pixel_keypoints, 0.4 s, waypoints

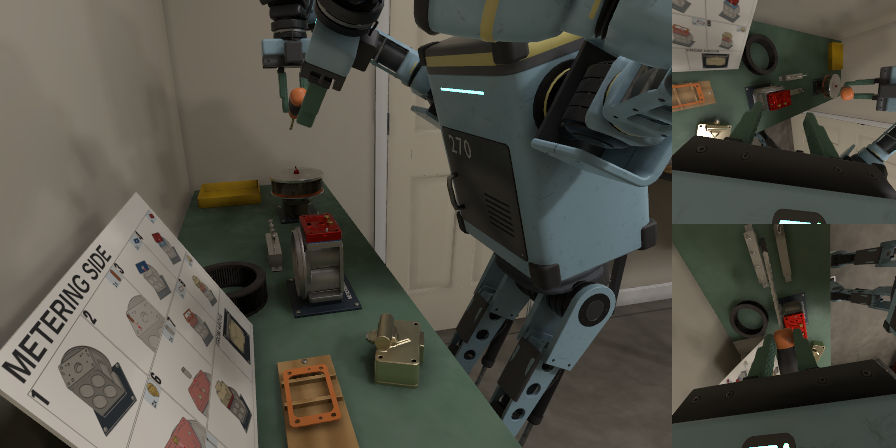R -81 -233 844, 4 96 26, 98 -10 19, 26. L -31 -161 549, -31 47 83, 17 -83 53, 58. Base. Camera 1276, -3 -94 -35

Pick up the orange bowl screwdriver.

R459239413455344408472343405 L491219571476257560480333616 B500500500
